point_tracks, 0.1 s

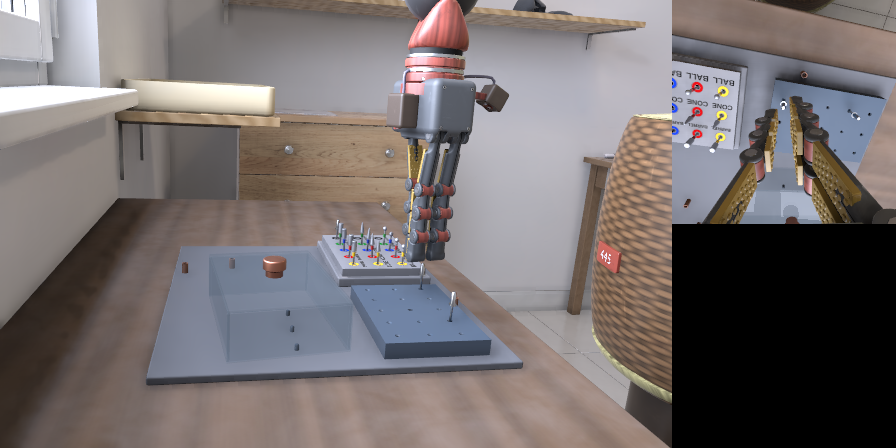R 96 20 643, -5 98 20, 41 20 -89, 13. Camera 251, 6 -97 -24
0: (428.1, 134.5, 0.619)
1: (411.6, 237.3, 0.657)
2: (427.1, 244.0, 0.628)

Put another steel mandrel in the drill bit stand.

0: (427.8, 134.1, 0.619)
1: (411.4, 237.0, 0.658)
2: (426.9, 243.6, 0.628)
